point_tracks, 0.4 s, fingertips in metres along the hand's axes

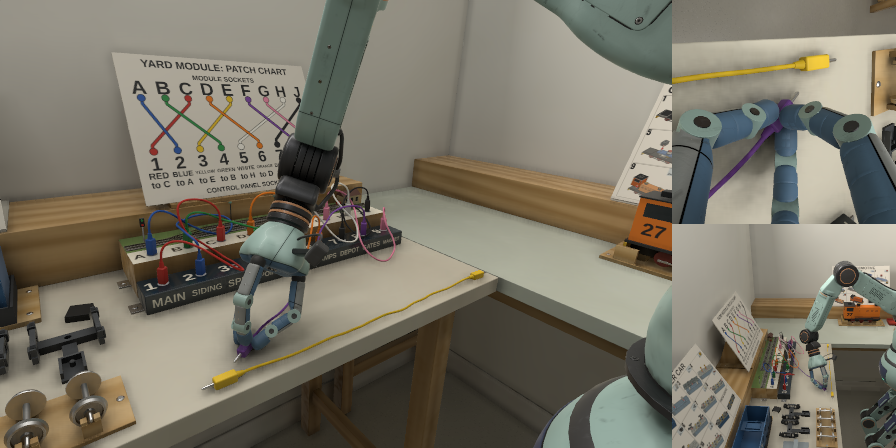R -111 143 501, -28 92 -28, -94 -32 -11, 5, tips 0 -13 146, 5 2 144, -11 8 147. Base. Camera 326, 4 -94 -33
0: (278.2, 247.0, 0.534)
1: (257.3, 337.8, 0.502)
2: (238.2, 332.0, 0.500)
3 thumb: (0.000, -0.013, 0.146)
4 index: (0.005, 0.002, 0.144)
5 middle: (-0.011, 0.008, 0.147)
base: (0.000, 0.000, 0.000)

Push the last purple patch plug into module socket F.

0: (277.0, 221.3, 0.528)
1: (257.8, 311.6, 0.505)
2: (242.6, 307.6, 0.502)
3 thumb: (0.000, -0.006, 0.142)
4 index: (0.003, 0.001, 0.143)
5 middle: (0.000, 0.000, 0.140)
